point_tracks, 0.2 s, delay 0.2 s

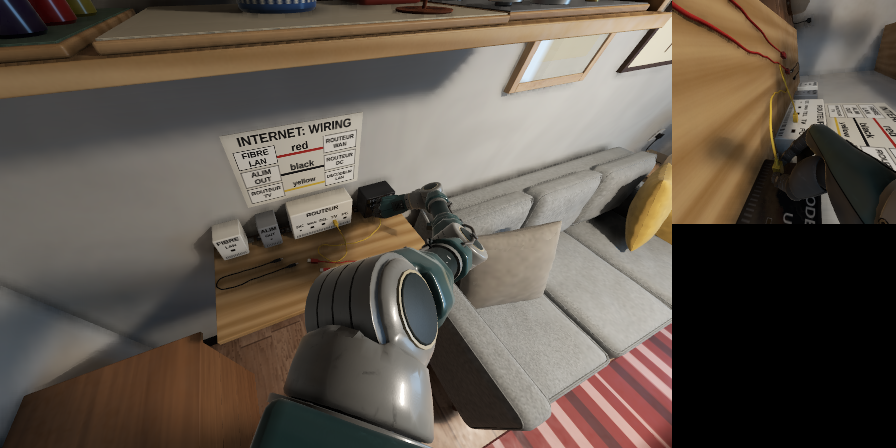R 165 -45 895, -37 2 93, -88 30 -36, 2, tips 17 35 125, 16 60 127, 7 45 63, -10 43 55, -22 42 51. Base. Head -75 48. Camera 690, 0 -67 -75
0: (395.0, 209.4, 0.783)
1: (378.5, 211.0, 0.899)
2: (374.0, 212.5, 0.891)
3: (0.017, 0.035, 0.125)
4: (0.016, 0.060, 0.127)
5: (0.007, 0.045, 0.063)
6: (-0.010, 0.043, 0.055)
7: (-0.022, 0.042, 0.051)
base: (0.000, 0.000, 0.000)
head: (-1.309, 0.836)

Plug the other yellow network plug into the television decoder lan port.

0: (394.3, 208.5, 0.787)
1: (377.8, 210.3, 0.902)
2: (373.7, 211.7, 0.894)
3: (0.018, 0.054, 0.117)
4: (0.019, 0.037, 0.119)
